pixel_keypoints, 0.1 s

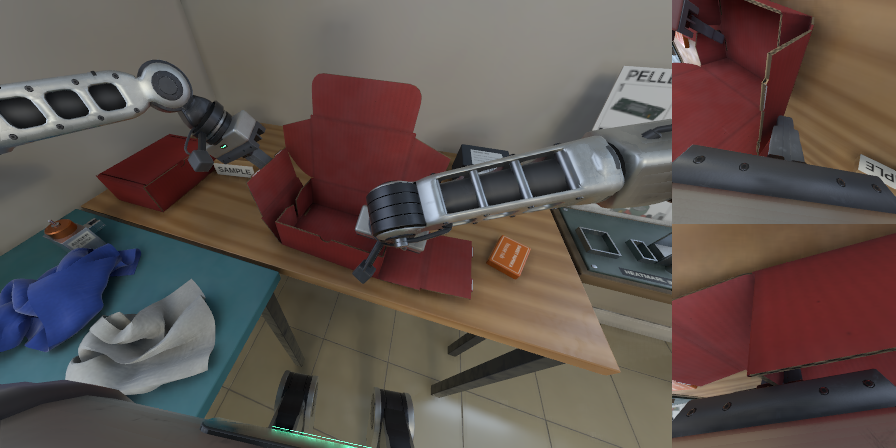R 112 29 470, 20 21 96, -92 -29 26, 2. L -131 -115 476, 57 40 72, -80 9 59, 0. Base. Head 9 48. Camera 391, 0 -67 -74

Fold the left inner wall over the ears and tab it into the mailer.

R553503507555522507548518504 L389361485439420491445416491 B500500500 E501499
